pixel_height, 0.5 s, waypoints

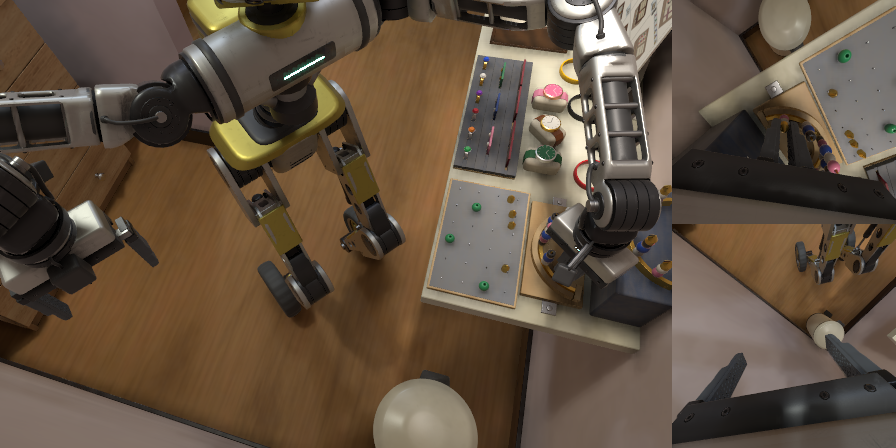R -340 541 222, 0 100 0, 82 0 57, 110. L 306 743 298, 0 100 0, -52 0 86, 11. Base. Camera 812, -8 88 47, 100 9 0

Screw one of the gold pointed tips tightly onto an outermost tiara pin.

R105282272 L567270069500629500489 B500500500
